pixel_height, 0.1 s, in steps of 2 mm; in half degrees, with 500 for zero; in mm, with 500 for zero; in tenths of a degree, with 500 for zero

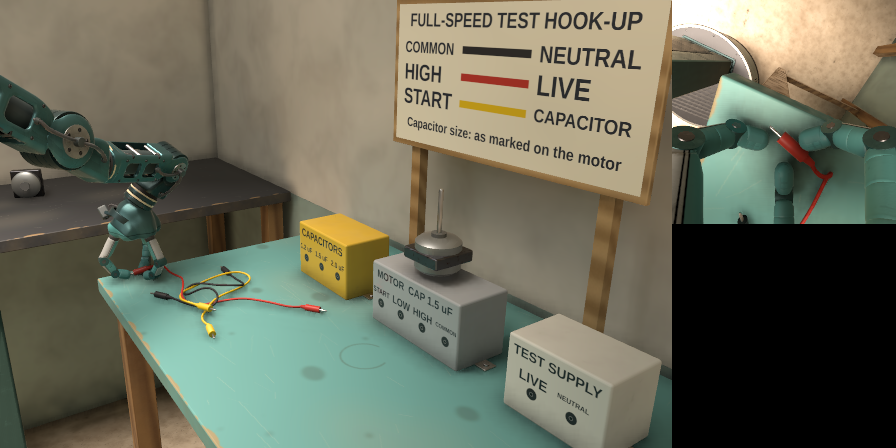R -401 500 1154, -3 100 2, 88 2 47, 32, tips 0 -25 137, 21 12 136, -21 12 137. Base. Camera 1341, 0 32 95, 100 0 0

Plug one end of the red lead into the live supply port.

R138275420t500500500i500500500m500500500 B500500500
